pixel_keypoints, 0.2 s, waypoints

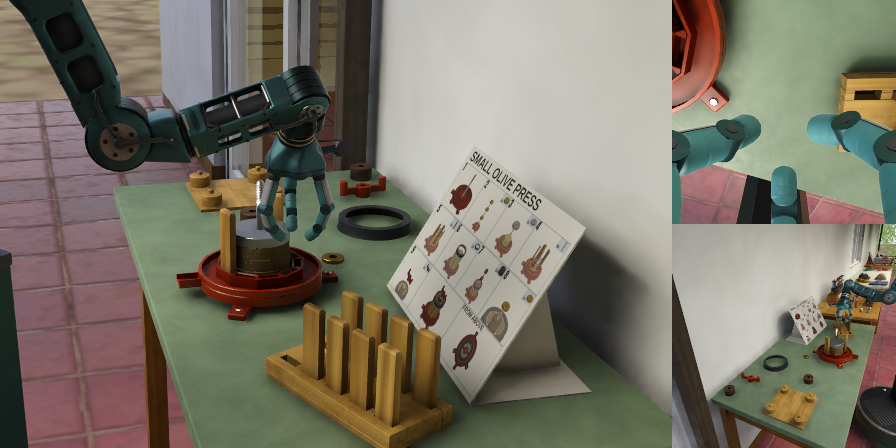R -66 8 1519, -3 94 34, 16 34 -93, 37, tips 0 -27 153, 23 13 153, -23 13 152. Base. Camera 723, 3 -94 -35

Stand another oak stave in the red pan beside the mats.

R478411474473514474478531476t500500499i500500501m500500500 B500500500
